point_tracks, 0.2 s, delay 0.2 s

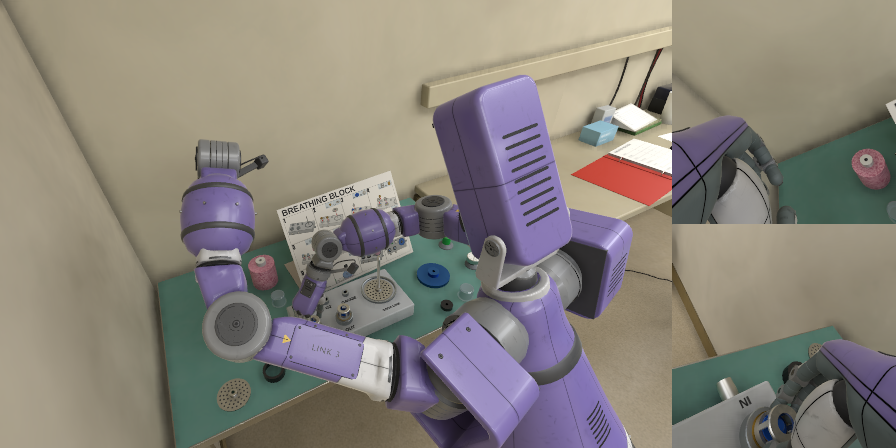R -60 263 1007, 5 73 68, -56 59 -58, 25, tips 15 24 124, 24 64 126, 6 65 126, -10 41 64. L -248 -10 839, 6 79 61, 64 44 -63, 12, tips 17 -28 106, 17 -66 108, 6 -43 74, -10 -41 66. Base. Camera 910, -7 -79 -61
0: (308.3, 293.4, 0.925)
1: (317.7, 314.0, 1.020)
2: (307.7, 326.3, 0.994)
3: (0.015, 0.024, 0.124)
4: (0.024, 0.064, 0.126)
5: (0.006, 0.065, 0.126)
6: (-0.010, 0.041, 0.064)
10: (210.7, 172.4, 0.765)
11: (228.3, 221.8, 0.829)
12: (221.8, 215.7, 0.849)
13: (0.017, -0.028, 0.106)
14: (0.017, -0.066, 0.108)
15: (0.006, -0.043, 0.074)
16: (-0.010, -0.041, 0.066)
base: (0.000, 0.000, 0.000)

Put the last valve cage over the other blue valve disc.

0: (308.3, 293.7, 0.926)
1: (318.1, 313.9, 1.021)
2: (307.7, 326.7, 0.994)
3: (0.015, 0.023, 0.124)
4: (0.024, 0.065, 0.126)
10: (210.6, 172.4, 0.766)
11: (228.3, 221.8, 0.829)
12: (221.7, 215.7, 0.850)
13: (0.017, -0.027, 0.106)
14: (0.018, -0.066, 0.108)
16: (-0.010, -0.040, 0.065)
